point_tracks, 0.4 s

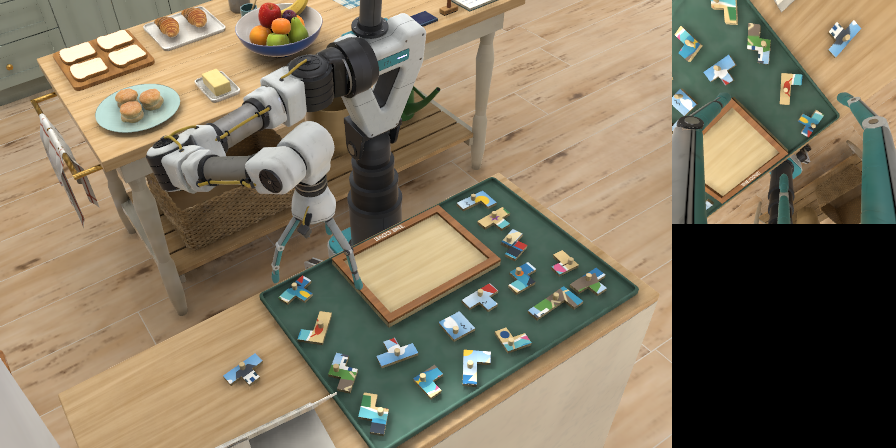R -30 80 1422, 7 72 69, -77 -40 50, 175, tips 0 -96 200, 83 48 200, -83 48 200. Base. Camera 1193, -7 -72 -69
0: (314.6, 219.4, 1.340)
1: (358.1, 283.9, 1.373)
2: (284.8, 242.6, 1.471)
3: (0.000, -0.096, 0.200)
4: (0.083, 0.048, 0.200)
5: (-0.083, 0.048, 0.200)
base: (0.000, 0.000, 0.000)

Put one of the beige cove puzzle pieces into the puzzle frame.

0: (314.1, 228.9, 1.345)
1: (350.6, 289.9, 1.386)
2: (290.5, 253.9, 1.469)
3: (0.000, -0.076, 0.200)
4: (0.066, 0.039, 0.200)
5: (-0.066, 0.039, 0.200)
